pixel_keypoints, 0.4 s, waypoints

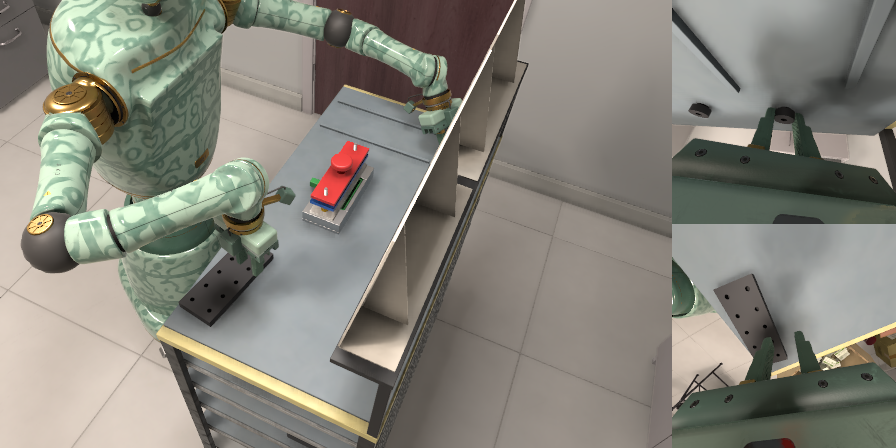R -159 71 1040, -4 63 77, 77 52 -38, 30. L 291 -178 1402, 35 87 35, 76 -48 44, 26. Base. Camera 984, 4 -63 -77

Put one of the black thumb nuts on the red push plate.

R408494500 L560300440581368441570378442 B500500500
